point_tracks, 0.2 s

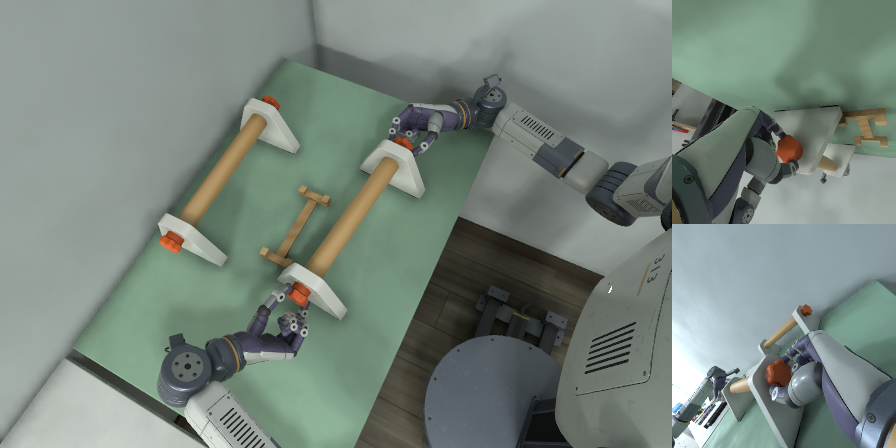R 140 -164 917, -53 78 -34, -85 -52 13, 24, tips 15 19 124, 15 73 125, 7 44 74, -10 40 66, -21 40 60. L -72 133 789, 53 -77 34, -52 -62 -59, 23, tips 15 -20 124, 15 -73 126, 7 -43 74, -10 -40 66, -22 -39 59. Base. Camera 1653, -5 -43 -90
0: (430.1, 102.4, 0.958)
1: (412.7, 148.1, 0.915)
2: (394.1, 137.6, 0.920)
3: (0.015, 0.019, 0.124)
4: (0.015, 0.073, 0.125)
5: (0.007, 0.044, 0.074)
6: (-0.010, 0.040, 0.066)
7: (-0.021, 0.040, 0.060)
10: (253.7, 358.3, 0.748)
11: (287.1, 292.0, 0.776)
12: (301.2, 304.7, 0.801)
13: (0.015, -0.020, 0.124)
14: (0.015, -0.073, 0.126)
15: (0.007, -0.043, 0.074)
16: (-0.010, -0.040, 0.066)
17: (-0.022, -0.039, 0.059)
base: (0.000, 0.000, 0.000)

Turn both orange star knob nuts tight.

0: (430.0, 102.3, 0.958)
1: (411.8, 147.7, 0.915)
2: (394.6, 138.0, 0.920)
3: (0.016, 0.022, 0.123)
4: (0.015, 0.068, 0.125)
6: (-0.010, 0.040, 0.065)
7: (-0.022, 0.040, 0.059)
10: (253.5, 358.2, 0.748)
11: (289.6, 294.2, 0.781)
12: (298.6, 302.3, 0.797)
13: (0.015, -0.021, 0.124)
14: (0.015, -0.070, 0.126)
17: (-0.021, -0.039, 0.059)
